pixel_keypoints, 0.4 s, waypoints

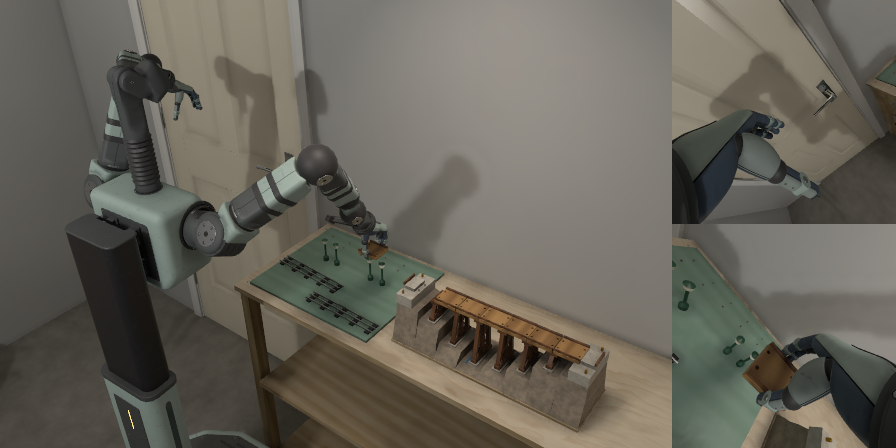R 107 70 1912, 6 85 53, 64 -44 63, 53, tips 13 6 105, 20 72 106, 6 72 105, -8 36 47. L -465 -351 2125, 6 85 52, -59 45 -67, 81, tips 13 10 103, 18 -89 104, 3 -89 105, -11 -90 102. Base. Camera 2092, -6 -85 -52

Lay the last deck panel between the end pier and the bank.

R572500438567565442579550439t501516499i499493500m500492499r500500500 L345277500 B500500500
